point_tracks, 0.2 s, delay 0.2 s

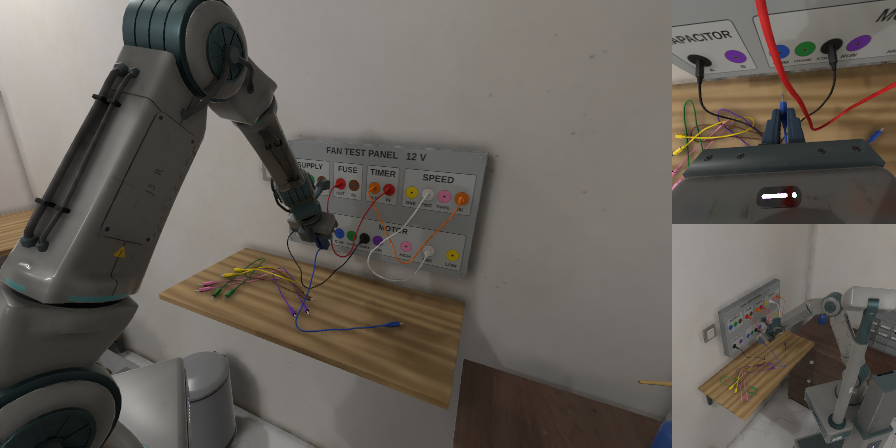R -35 54 834, 23 58 78, 90 17 -40, 9. Base. Camera 487, 2 -94 -34
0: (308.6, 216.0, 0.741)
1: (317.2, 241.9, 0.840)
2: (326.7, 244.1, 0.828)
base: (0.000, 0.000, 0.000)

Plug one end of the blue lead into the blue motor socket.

0: (316.5, 211.9, 0.772)
1: (325.3, 237.3, 0.870)
2: (331.8, 238.7, 0.862)
